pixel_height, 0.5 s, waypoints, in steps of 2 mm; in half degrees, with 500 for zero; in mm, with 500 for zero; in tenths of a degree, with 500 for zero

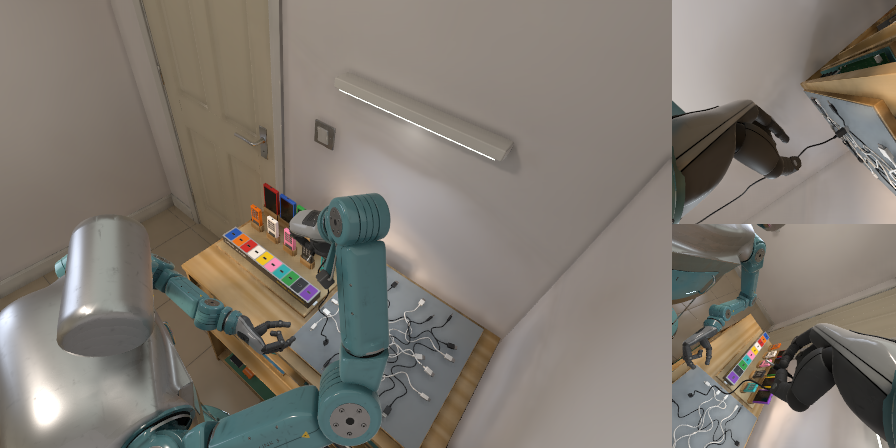R 9 524 442, 20 95 24, -78 0 63, 0, tips 18 36 106, 21 53 108, 7 46 62. L -49 913 465, 93 8 36, -36 0 93, 16, tips 15 -25 124, 15 -68 125, 6 -43 74. Base. Camera 1843, 6 71 70, 100 -9 0

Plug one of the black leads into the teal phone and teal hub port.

R313250657498500501501t502510495i500489492m500500500 L287332465503501496501t500500500i500500500m500500500 B500500500
